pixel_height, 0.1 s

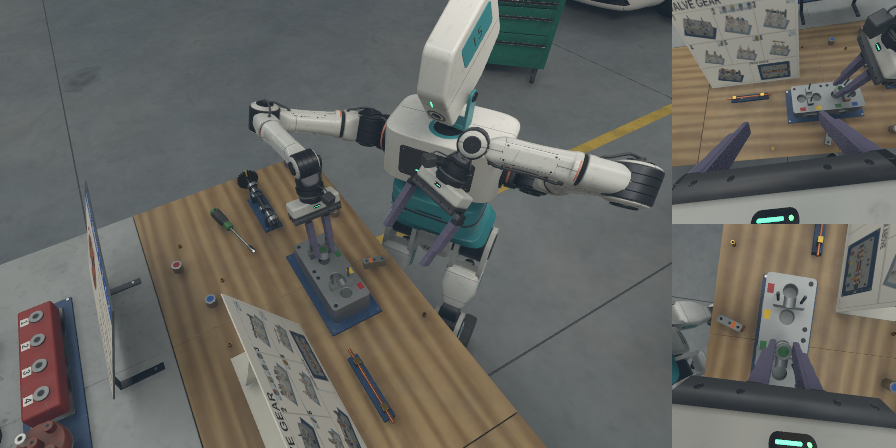R -76 907 743, 12 97 -23, -88 -1 -47, 30. L 127 766 648, -49 82 -29, -51 0 86, 128. Base. Camera 1025, -4 73 68, 100 5 0

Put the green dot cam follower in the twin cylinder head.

R323253103500500500471
